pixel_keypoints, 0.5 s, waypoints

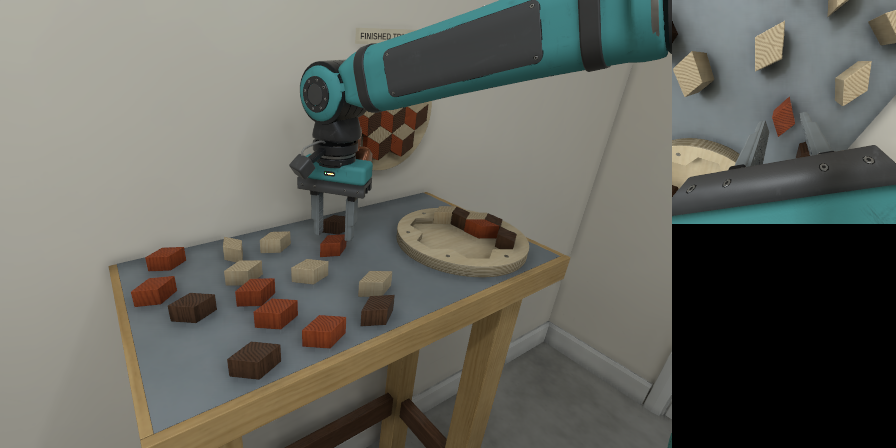R -4 9 664, -2 90 44, -94 -17 30, 45. Camera 342, 2 -90 -44

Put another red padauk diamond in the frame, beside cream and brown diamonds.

R498416508
